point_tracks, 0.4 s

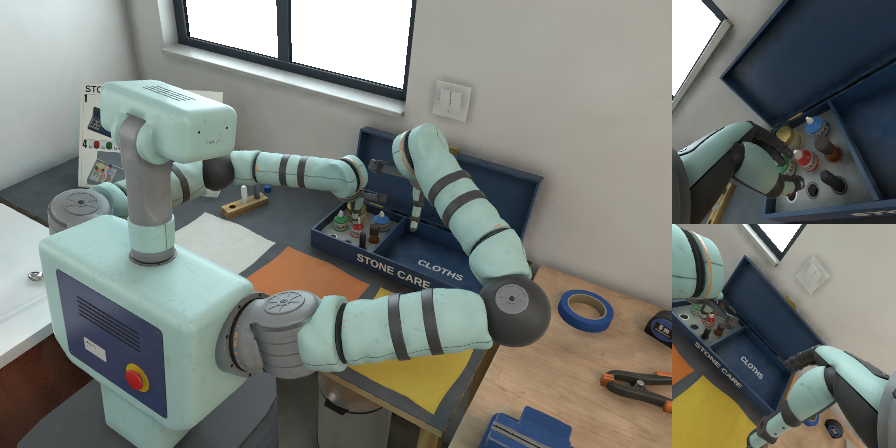R 169 -19 1015, -3 82 58, 54 -47 70, 81, tips 13 -10 103, 18 89 104, 3 90 105. L 48 -20 1299, 2 78 62, -12 62 -78, 24, tips 13 -21 105, 18 -58 106, 3 -57 106. Base. Camera 849, 3 -82 -57
0: (433.0, 156.5, 0.946)
1: (412.7, 225.4, 0.980)
2: (435.1, 201.0, 1.050)
3: (0.013, -0.010, 0.103)
4: (0.018, 0.089, 0.104)
5: (0.003, 0.090, 0.105)
10: (355.2, 173.0, 1.225)
11: (354.2, 220.4, 1.282)
12: (355.8, 209.3, 1.316)
13: (0.013, -0.021, 0.105)
14: (0.018, -0.058, 0.106)
15: (0.003, -0.057, 0.106)
base: (0.000, 0.000, 0.000)

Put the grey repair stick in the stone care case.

0: (432.7, 156.2, 0.947)
1: (412.5, 225.1, 0.981)
2: (434.9, 200.8, 1.051)
10: (331.2, 160.5, 1.262)
11: (330.9, 207.4, 1.317)
12: (332.4, 197.1, 1.353)
15: (0.003, -0.058, 0.106)
